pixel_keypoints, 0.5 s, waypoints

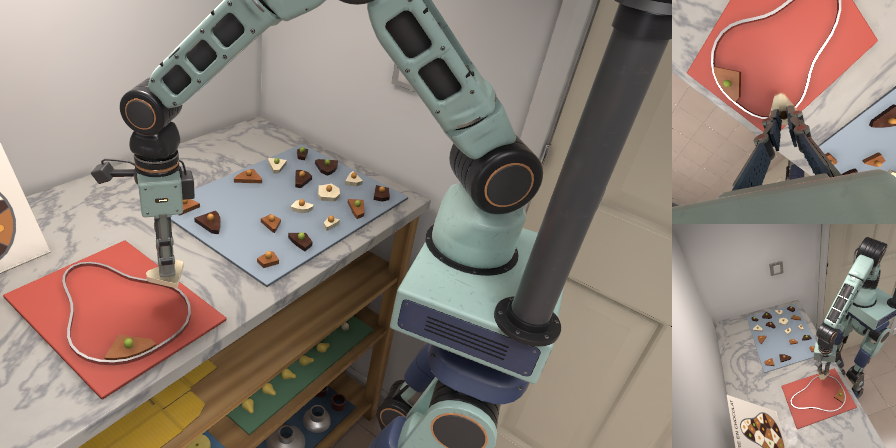R -286 63 953, -10 82 57, -32 -57 76, 12. Base. Camera 719, 10 -82 -56

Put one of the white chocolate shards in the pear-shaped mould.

R293527456302622463300609454
